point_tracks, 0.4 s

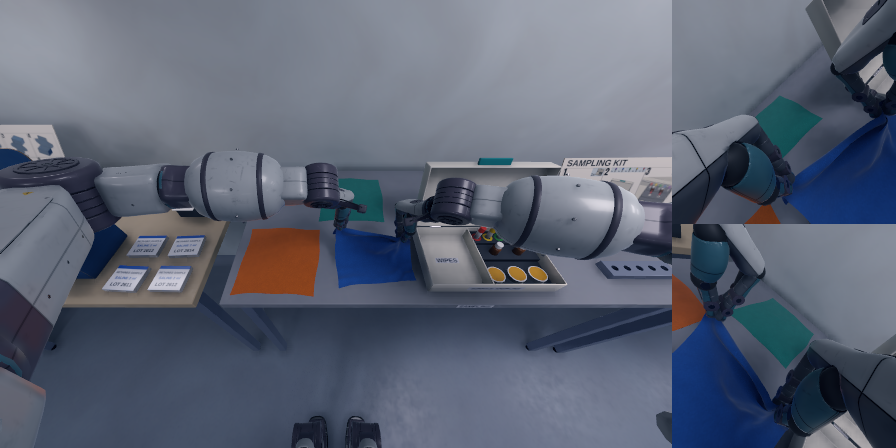R 213 34 716, 3 71 71, -22 -69 69, 0, tips 21 46 153, 31 61 154, 6 60 154. L 16 0 726, -3 70 71, -31 67 -67, 0, tips 21 -52 153, 30 -62 155, 5 -59 154. Base. Head 0 50. Camera 672, 0 -64 -77
0: (409.4, 205.0, 0.631)
1: (402.9, 235.9, 0.709)
2: (400.3, 231.4, 0.723)
3: (0.021, 0.046, 0.153)
4: (0.031, 0.061, 0.154)
5: (0.006, 0.060, 0.154)
10: (341.8, 193.5, 0.640)
11: (339.1, 225.0, 0.719)
12: (340.9, 220.8, 0.733)
13: (0.021, -0.052, 0.153)
14: (0.030, -0.062, 0.155)
15: (0.005, -0.059, 0.154)
base: (0.000, 0.000, 0.000)
head: (0.000, 0.873)

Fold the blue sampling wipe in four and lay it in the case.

0: (405.1, 205.0, 0.675)
1: (398.4, 232.5, 0.758)
2: (396.1, 228.1, 0.771)
3: (0.025, 0.077, 0.141)
4: (0.029, 0.043, 0.146)
5: (0.007, 0.051, 0.148)
10: (340.5, 193.9, 0.689)
11: (338.7, 222.1, 0.773)
12: (340.5, 218.0, 0.785)
13: (0.025, -0.083, 0.140)
14: (0.028, -0.041, 0.145)
15: (0.007, -0.051, 0.149)
head: (-0.002, 0.873)
